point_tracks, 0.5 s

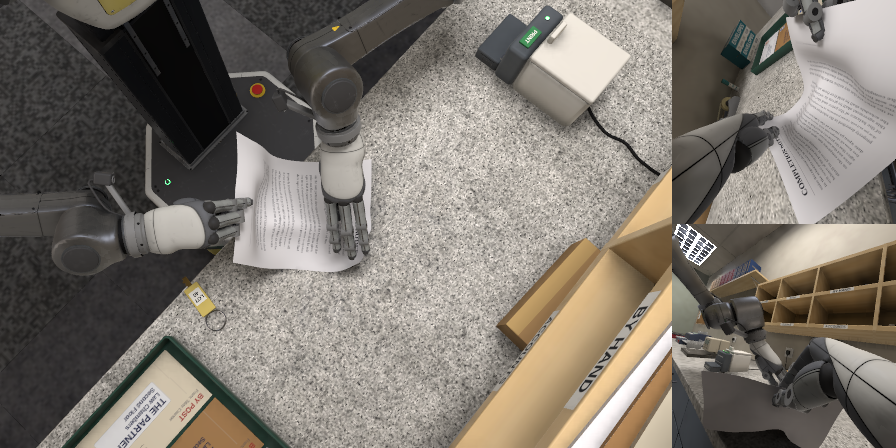R -145 -30 857, 66 -21 72, 74 3 -67, 0, tips 17 43 136, 19 55 135, 7 48 68, -11 47 60. L 23 -63 937, 25 9 96, 3 -100 9, 40, tips 30 -105 101, 29 -155 105, 5 -166 110, -19 -157 105. Camera 953, -1 -23 -97
0: (174.1, 219.8, 0.770)
1: (237.5, 203.9, 0.864)
2: (245.6, 204.0, 0.850)
3: (0.017, 0.043, 0.136)
4: (0.019, 0.055, 0.135)
5: (0.007, 0.048, 0.068)
6: (-0.011, 0.047, 0.060)
10: (330.2, 173.6, 0.821)
11: (349.2, 168.8, 0.939)
12: (348.2, 203.5, 0.934)
13: (0.030, -0.105, 0.101)
14: (0.029, -0.155, 0.105)
15: (0.005, -0.166, 0.110)
16: (-0.019, -0.157, 0.105)

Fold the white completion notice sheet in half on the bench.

0: (174.1, 219.8, 0.770)
1: (237.5, 204.0, 0.864)
2: (245.6, 204.0, 0.850)
3: (0.019, 0.061, 0.130)
4: (0.020, 0.041, 0.130)
10: (342.1, 192.9, 0.857)
11: (358.9, 186.2, 0.975)
12: (357.9, 219.9, 0.970)
13: (0.031, -0.105, 0.101)
15: (0.005, -0.165, 0.111)
